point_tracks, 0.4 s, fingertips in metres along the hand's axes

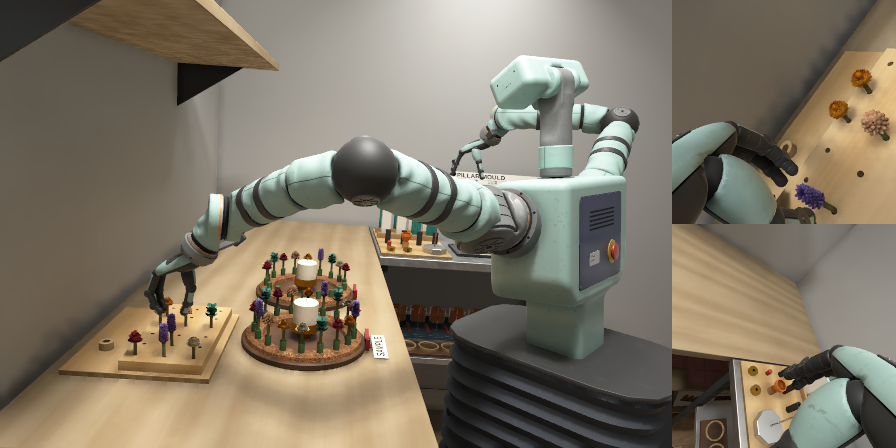R 394 -149 1626, -7 98 19, -72 -18 67, 81, tips 13 -10 103, 18 89 104, 3 90 105. L -291 150 965, -7 98 19, 98 10 -16, 29, tips 12 -19 104, 20 -60 105, 5 -60 105. Base. Camera 454, 7 -98 -20
0: (471.0, 133.0, 1.603)
1: (481.2, 175.5, 1.592)
2: (451.8, 171.4, 1.660)
3 thumb: (0.013, -0.010, 0.103)
4 index: (0.018, 0.089, 0.104)
5 middle: (0.003, 0.090, 0.105)
10: (172.5, 241.8, 0.942)
11: (184.8, 308.9, 0.961)
12: (159.2, 305.6, 0.969)
13 thumb: (0.012, -0.019, 0.104)
14 index: (0.020, -0.060, 0.105)
15 middle: (0.005, -0.060, 0.105)
base: (0.000, 0.000, 0.000)

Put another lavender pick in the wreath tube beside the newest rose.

0: (470.9, 133.0, 1.603)
1: (481.1, 175.5, 1.592)
2: (451.7, 171.4, 1.660)
10: (171.9, 256.1, 0.948)
11: (184.1, 322.5, 0.968)
12: (158.6, 319.0, 0.975)
